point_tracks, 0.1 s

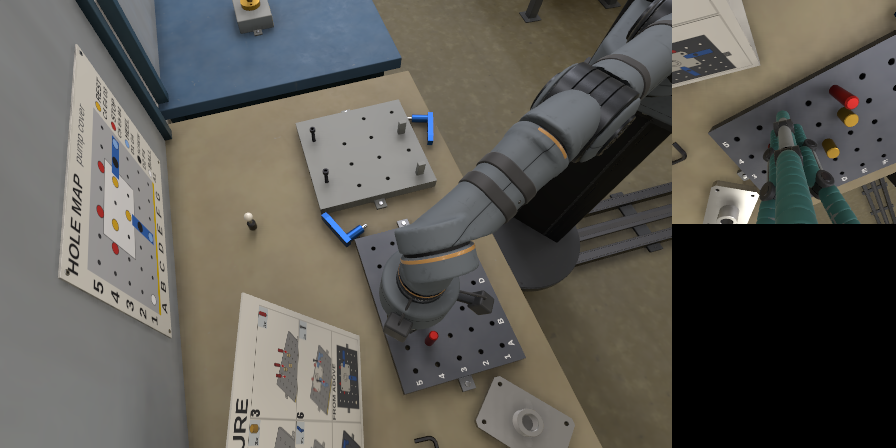R 115 165 685, 3 47 88, -50 -76 42, 14. Base. Camera 1606, -4 -47 -88
0: (411.5, 297.5, 0.579)
1: (407.4, 327.7, 0.677)
2: (396.1, 310.7, 0.692)
base: (0.000, 0.000, 0.000)

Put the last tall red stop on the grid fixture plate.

0: (411.5, 297.5, 0.579)
1: (409.8, 331.3, 0.674)
2: (393.8, 307.2, 0.695)
